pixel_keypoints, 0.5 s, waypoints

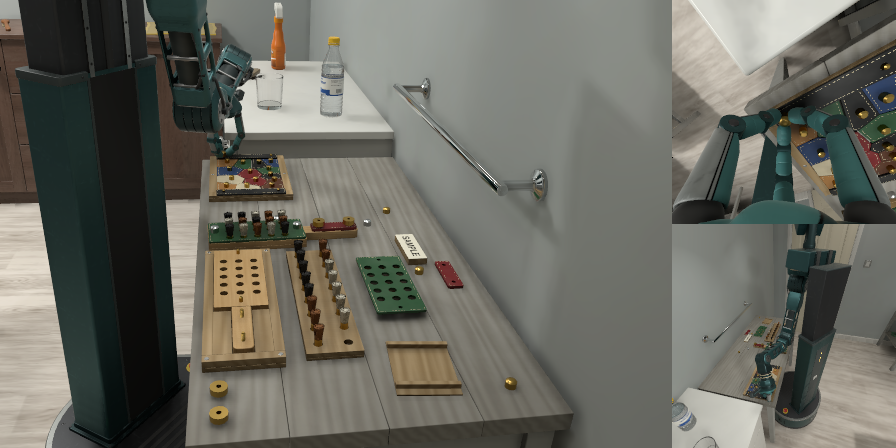R -283 -184 1610, -4 90 43, 62 36 -70, 11, tips 0 -13 152, 13 7 152, -12 7 152. Base. Camera 576, 5 -90 -43

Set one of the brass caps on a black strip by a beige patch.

R385315499383382500391389497t500496501i504502500m497502500 B500500500
